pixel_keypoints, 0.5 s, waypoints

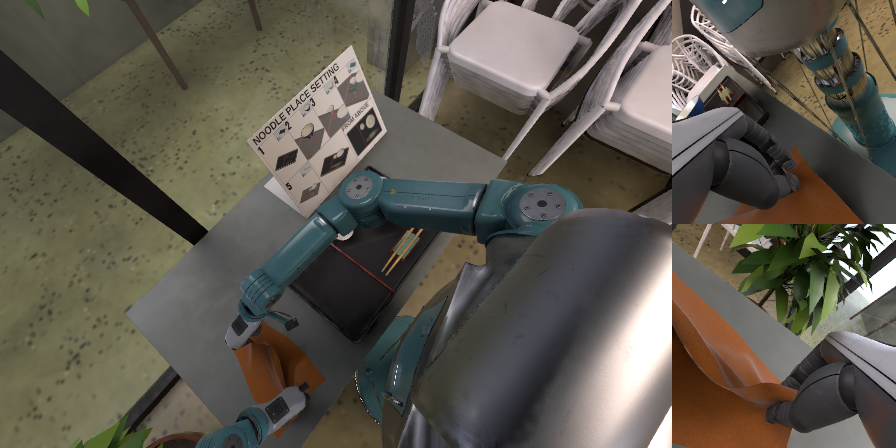R -209 283 790, 6 40 91, -77 60 -21, 0, tips 13 38 125, 17 51 126, 3 49 125. L -92 412 725, 6 40 91, -78 59 -21, 0, tips 14 -45 122, 21 -58 125, 4 -56 124. Base. Camera 1681, -6 -40 -91

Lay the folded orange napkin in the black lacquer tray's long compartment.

R388649387413651404404664401t504524490i503484493m502493496 L442774376451767396459757397t503488495i499512496m500503498 B500500500
